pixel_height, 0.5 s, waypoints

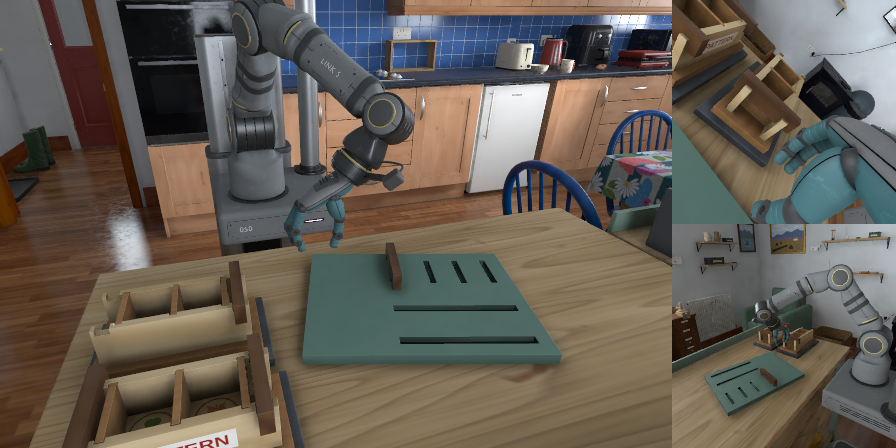R -30 315 562, -2 100 -1, -99 -2 -16, 38, tips 13 14 104, 18 65 105, 3 65 105. Base. Camera 444, 0 45 89, 100 0 0

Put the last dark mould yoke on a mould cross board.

R387242087501518498501t500500500i500500500m500501500 B500500500
